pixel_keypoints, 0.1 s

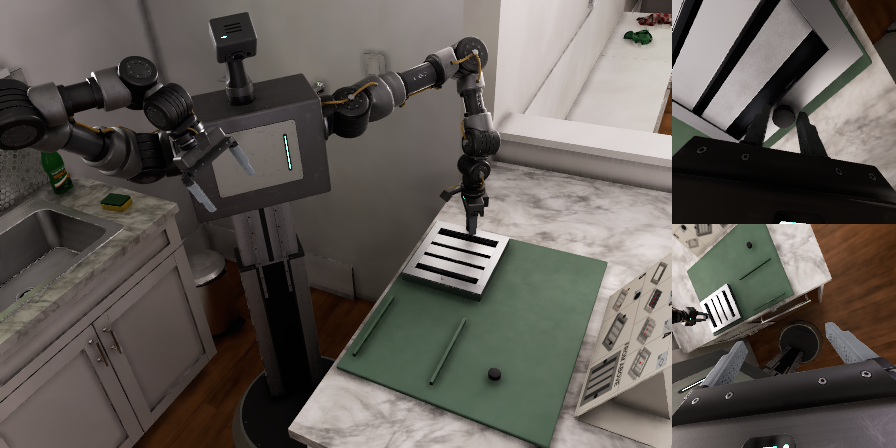R -226 -77 1281, 51 75 43, -61 66 -43, 110. L 410 6 1824, 10 80 59, -1 -60 80, 37. Base. Camera 1184, -10 -80 -59

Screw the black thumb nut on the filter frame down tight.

R360377500 L635453500632498492634504508 B500500500
